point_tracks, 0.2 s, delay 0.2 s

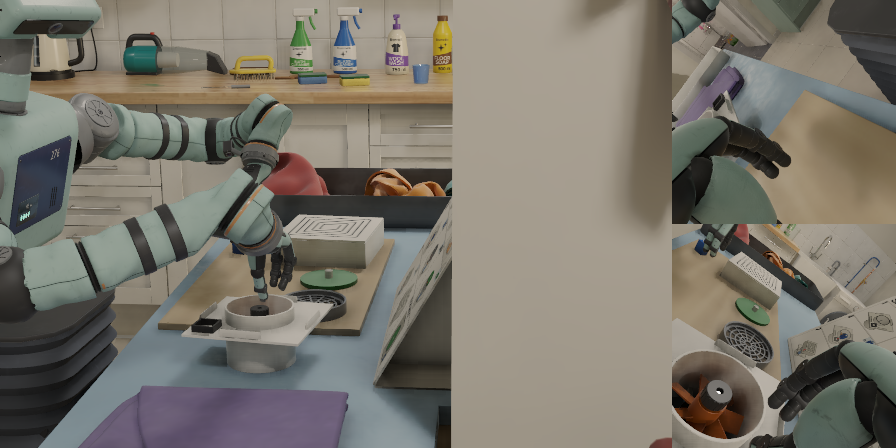R -90 86 1536, -3 87 49, 47 -43 77, 22, tips 13 22 105, 18 57 105, 4 57 105. L -156 12 1911, 3 97 24, 30 -24 92, 62, tips 13 -2 104, 18 -76 106, 4 -77 105. Base. Camera 1400, -2 -97 -25
0: (269.1, 209.3, 1.477)
1: (261.4, 293.2, 1.520)
2: (277.2, 278.7, 1.553)
3: (0.013, 0.022, 0.105)
4: (0.018, 0.057, 0.105)
5: (0.004, 0.057, 0.105)
10: (239.8, 160.8, 1.882)
11: (252.3, 224.2, 1.949)
12: (234.1, 235.9, 1.873)
13: (0.013, -0.002, 0.104)
14: (0.018, -0.076, 0.106)
15: (0.004, -0.077, 0.105)
base: (0.000, 0.000, 0.000)

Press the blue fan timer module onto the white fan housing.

0: (293.3, 202.8, 1.496)
1: (275.3, 286.4, 1.531)
2: (292.8, 275.9, 1.564)
10: (237.9, 155.5, 1.977)
11: (251.9, 216.0, 2.044)
12: (229.4, 226.8, 1.971)
13: (0.013, -0.001, 0.104)
14: (0.018, -0.076, 0.105)
